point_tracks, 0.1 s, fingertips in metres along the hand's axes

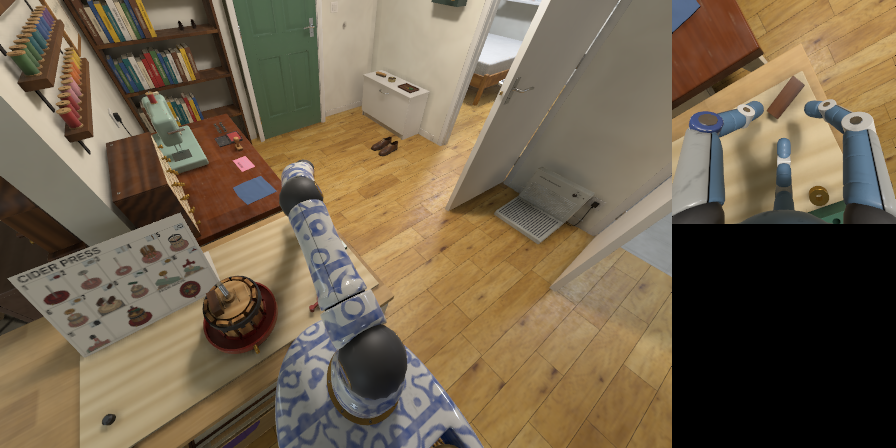R -135 -91 1086, -10 36 93, 89 44 -7, 54, tips 0 -35 147, 30 17 147, -30 17 146. Base. Camera 856, 0 -66 -76
0: (303.3, 188.4, 0.975)
1: (296.1, 198.1, 1.089)
2: (311.3, 205.6, 1.084)
3 thumb: (0.000, -0.035, 0.147)
4 index: (0.030, 0.017, 0.147)
5 middle: (-0.030, 0.017, 0.146)
base: (0.000, 0.000, 0.000)

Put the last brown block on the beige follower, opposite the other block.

0: (304.2, 191.2, 0.990)
1: (297.0, 199.7, 1.104)
2: (311.7, 207.6, 1.100)
3 thumb: (0.000, -0.035, 0.146)
4 index: (0.030, 0.017, 0.146)
